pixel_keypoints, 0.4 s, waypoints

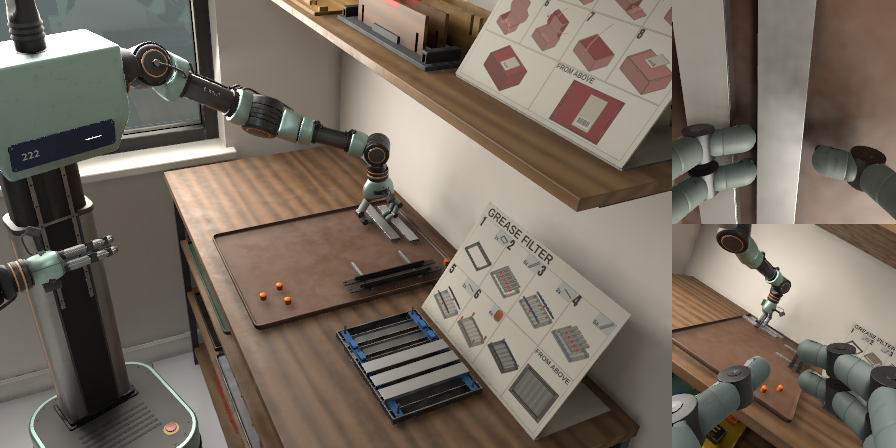R -462 46 1255, 77 -31 56, 56 -9 -82, 18, tips 0 -18 146, 12 17 147, -12 17 147. L 124 -8 1818, 6 82 56, -92 26 -29, 33, tips 0 26 129, 12 -25 131, -12 -24 130. Base. Camera 974, 2 -85 -53

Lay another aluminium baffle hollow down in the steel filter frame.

R209564500268533500273532500t500501500i500500500m500500500 L537445499529501499544495498t500500500i500500500m500500500 B500500500
